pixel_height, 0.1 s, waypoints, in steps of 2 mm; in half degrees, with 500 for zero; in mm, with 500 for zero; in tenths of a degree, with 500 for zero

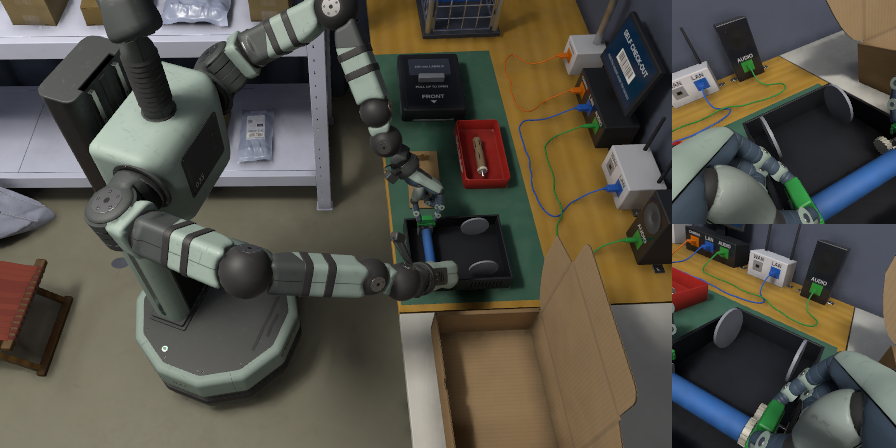R 196 1138 652, -4 85 53, 100 1 5, 15, tips 13 20 105, 13 58 106, 5 38 53, -9 36 47. L 190 1137 786, 0 85 -53, -100 -2 -3, 13, tips 13 -20 104, 13 -54 105, 5 -38 53, -9 -36 47. Base. Camera 1995, -1 83 56, 100 2 0

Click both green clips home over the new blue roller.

R434270422500500500485t501517495i502484495m500500500r500500500 L426219423500500500487t500487497i502513496m500500500r500500500
